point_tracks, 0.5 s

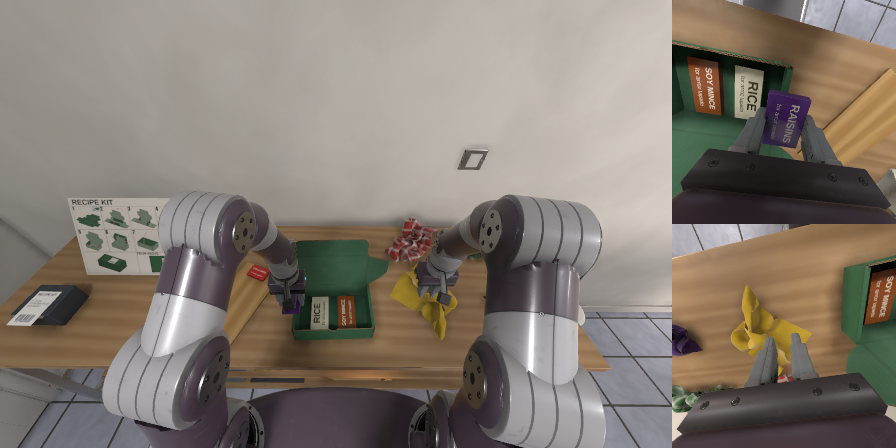R 263 197 711, 1 68 74, -100 0 0, 22. L -131 227 727, -1 72 69, -100 2 -3, 49. Base. Camera 1655, 0 -72 -69
0: (437.7, 268.1, 0.623)
1: (432.4, 290.4, 0.711)
2: (418.1, 290.4, 0.711)
10: (285.5, 276.0, 0.644)
11: (279.2, 299.4, 0.726)
12: (302.5, 298.8, 0.728)
base: (0.000, 0.000, 0.000)

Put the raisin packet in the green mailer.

0: (438.4, 268.1, 0.624)
1: (432.9, 290.4, 0.712)
2: (418.6, 290.4, 0.712)
10: (316.0, 284.9, 0.711)
11: (308.5, 305.4, 0.793)
12: (327.2, 304.9, 0.795)
